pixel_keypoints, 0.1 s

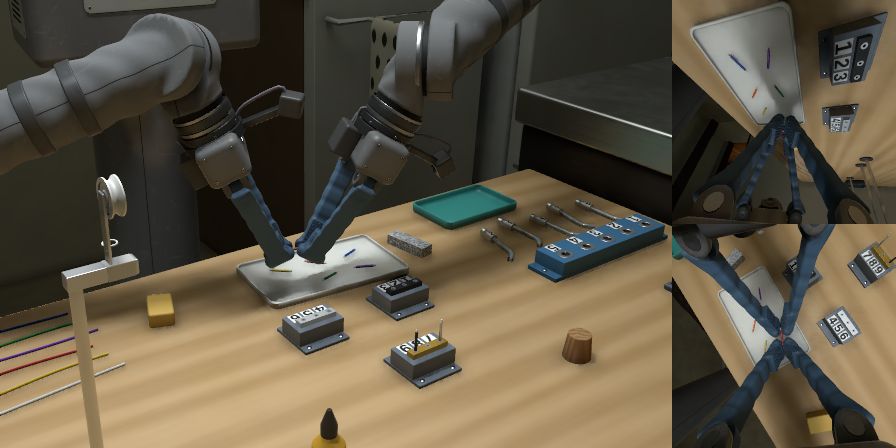R -68 31 952, 40 80 45, 18 42 -89, 2. L -28 28 959, -50 82 29, 18 42 -89, 1. Camera 482, 1 -91 -42

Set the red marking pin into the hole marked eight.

R394410500439528507443549493 L528405500477538502474529498
